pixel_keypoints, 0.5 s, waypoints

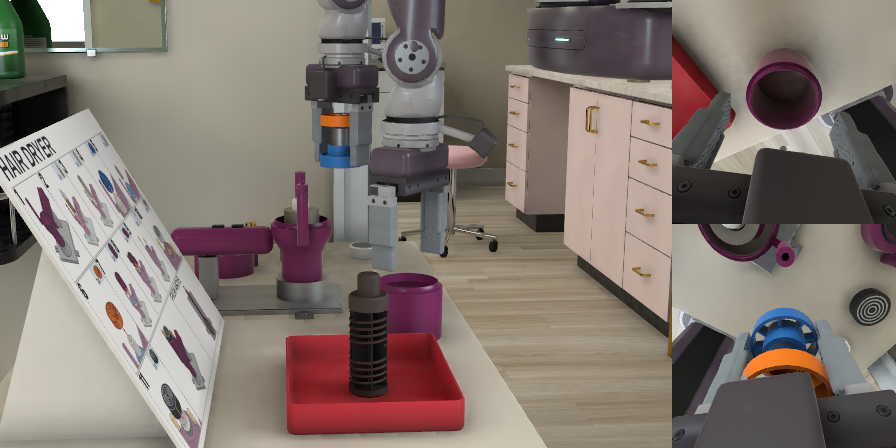R 7 -95 1366, 0 98 20, -73 -14 67, 57. L 85 31 1152, 0 98 20, 59 -16 79, 94. Base. Camera 361, 0 -98 -20

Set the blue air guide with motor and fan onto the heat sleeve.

R467253435486397437449391434 L573385500598526501543553498 B500500500
